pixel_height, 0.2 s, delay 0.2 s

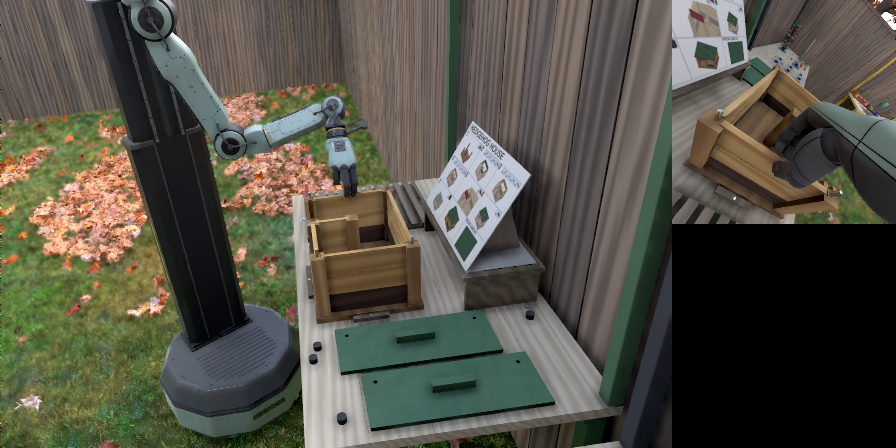R -23 702 1460, -1 100 -5, 9 -5 -100, 13, tips 20 41 148, 31 73 150, 9 74 150, -13 51 67. Base. Camera 897, -5 49 87, 100 9 0

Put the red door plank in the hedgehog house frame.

R340178215500474500501t499499501i500500500m500500500r500498508 B500500500
